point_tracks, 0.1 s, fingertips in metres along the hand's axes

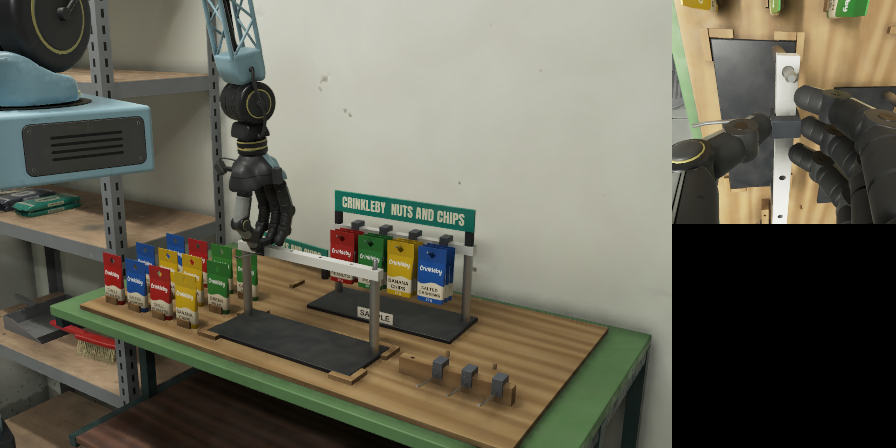R -151 25 1450, 6 94 34, 58 -31 75, 24, tips 0 -23 176, 30 17 177, 0 24 179, -30 16 177. Camera 614, 0 -96 -26
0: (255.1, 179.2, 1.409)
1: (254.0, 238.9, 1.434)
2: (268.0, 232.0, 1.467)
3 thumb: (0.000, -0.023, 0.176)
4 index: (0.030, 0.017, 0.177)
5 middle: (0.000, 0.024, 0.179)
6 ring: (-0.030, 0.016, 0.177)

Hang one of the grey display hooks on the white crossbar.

0: (255.3, 179.4, 1.409)
1: (253.8, 239.3, 1.433)
2: (268.5, 232.0, 1.467)
3 thumb: (0.000, -0.024, 0.176)
4 index: (0.030, 0.019, 0.177)
5 middle: (0.000, 0.026, 0.179)
6 ring: (-0.030, 0.018, 0.177)
